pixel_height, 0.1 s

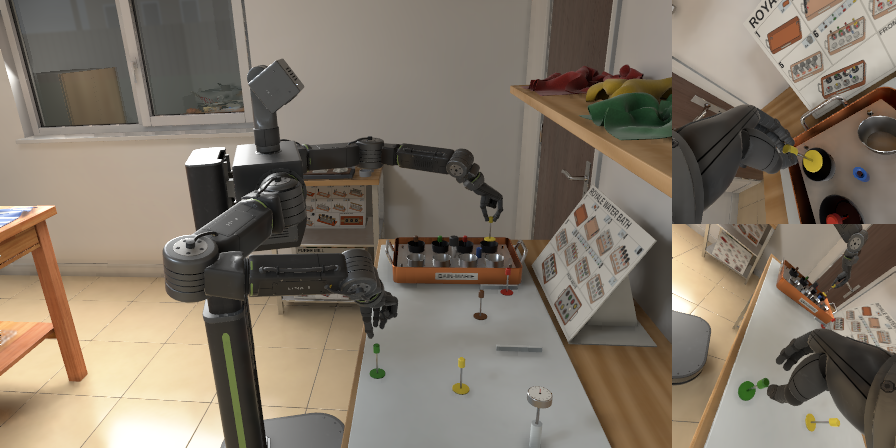R 48 582 923, 0 100 0, 48 0 88, 29, tips 12 19 105, 20 60 105, 5 60 105, -8 34 55, -18 33 50. L 448 554 1471, 0 100 1, -100 0 -3, 7, tips 12 -29 105, 20 -49 105, 5 -48 106, -8 -36 49, -18 -35 44. Base. Camera 709, -2 35 94, 100 6 0

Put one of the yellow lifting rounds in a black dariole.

R374330119500500500499t500500500r500500500l500500500 L490220146500500500493t500491497i499504499m499505498r500500500l500500500 B500500500
